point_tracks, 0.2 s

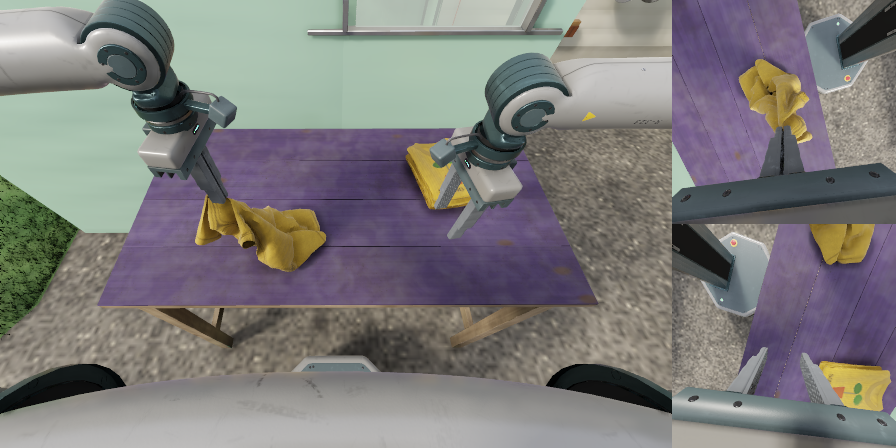R 218 -12 553, 0 53 85, -17 -84 52, 59. L -216 -54 525, 0 52 85, -13 84 -52, 2. Base. Head 0 58. Camera 652, 0 -53 -85
0: (473.4, 175.0, 0.451)
1: (455.8, 234.2, 0.532)
2: (440.3, 200.5, 0.573)
10: (188.3, 143.9, 0.422)
11: (215.1, 198.3, 0.519)
12: (219.2, 188.8, 0.530)
base: (0.000, 0.000, 0.000)
head: (0.000, 1.011)

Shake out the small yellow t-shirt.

0: (473.4, 175.0, 0.451)
1: (455.8, 234.3, 0.532)
2: (440.3, 200.5, 0.573)
10: (177.5, 138.5, 0.414)
11: (207.1, 194.6, 0.511)
12: (210.1, 185.8, 0.521)
